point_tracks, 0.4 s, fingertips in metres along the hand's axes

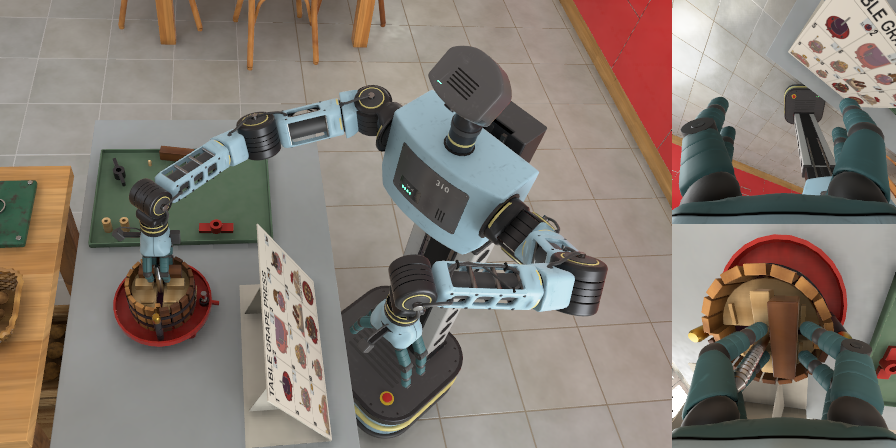R -411 106 1512, -10 72 68, -8 -69 72, 33, tips 18 -25 131, 19 24 131, -19 25 131, -19 -25 131. L 92 222 1159, -11 60 79, -67 -64 39, 112, tips 19 66 131, 19 -66 131, -19 -66 131, -19 66 131. Base. Camera 1453, 11 -60 -79
0: (154.2, 231.7, 1.430)
1: (157.5, 277.0, 1.493)
2: (160.1, 260.1, 1.532)
3 thumb: (0.018, -0.025, 0.131)
4 index: (0.019, 0.024, 0.131)
5 middle: (-0.019, 0.025, 0.131)
6 ring: (-0.019, -0.025, 0.131)
10: (399.1, 314.6, 1.064)
11: (361.2, 321.7, 1.184)
12: (412.6, 374.2, 1.133)
13 thumb: (0.019, 0.066, 0.131)
14 index: (0.019, -0.066, 0.131)
15 middle: (-0.019, -0.066, 0.131)
16 ring: (-0.019, 0.066, 0.131)
base: (0.000, 0.000, 0.000)

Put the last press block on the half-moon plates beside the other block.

0: (151.5, 217.9, 1.392)
1: (154.8, 266.4, 1.452)
2: (158.0, 246.6, 1.496)
3 thumb: (0.018, -0.029, 0.131)
4 index: (0.019, 0.029, 0.131)
5 middle: (-0.019, 0.029, 0.131)
6 ring: (-0.019, -0.029, 0.131)
10: (399.1, 314.5, 1.064)
11: (361.2, 321.7, 1.184)
12: (412.7, 374.2, 1.133)
